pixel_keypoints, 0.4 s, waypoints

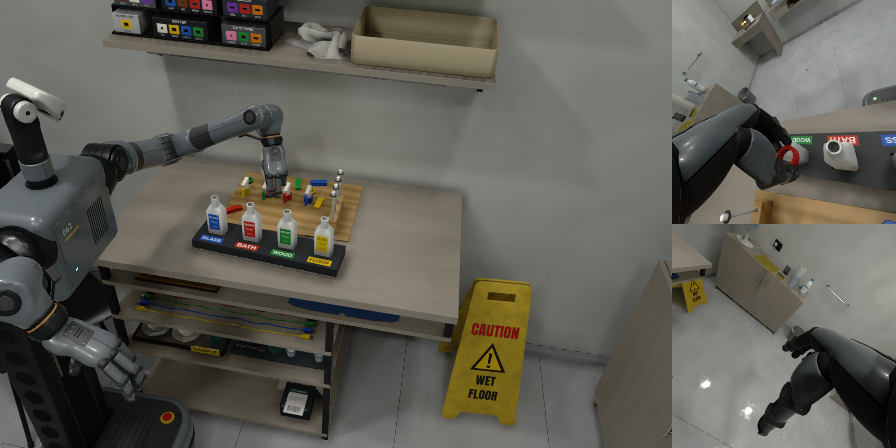R -401 263 1015, -4 79 61, 99 13 -11, 96, tips 17 -13 122, 29 106 123, 6 107 125, -18 107 121. L -198 -105 1779, -9 73 68, -33 -66 68, 29, tips 17 -21 124, 25 -66 124, 6 -66 125, -14 -43 56. Base. Camera 2051, 4 -79 -61

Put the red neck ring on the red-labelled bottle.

R257653500241716500303731500 L418419494415455495417468503t501484497i500506499m500509497r500501501 B500500500
